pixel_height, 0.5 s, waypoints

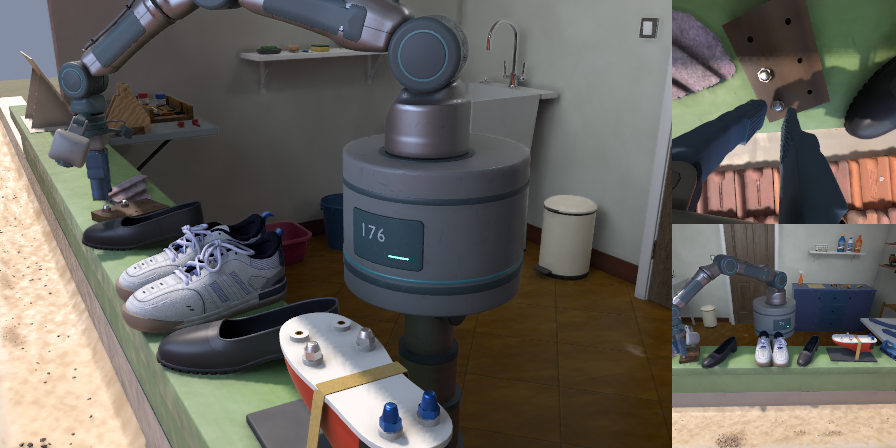R -518 407 1396, 1 100 0, 14 0 -99, 23. Base. Camera 470, 0 33 95, 100 1 0

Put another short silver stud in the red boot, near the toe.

R103205036500499501500 B500500500
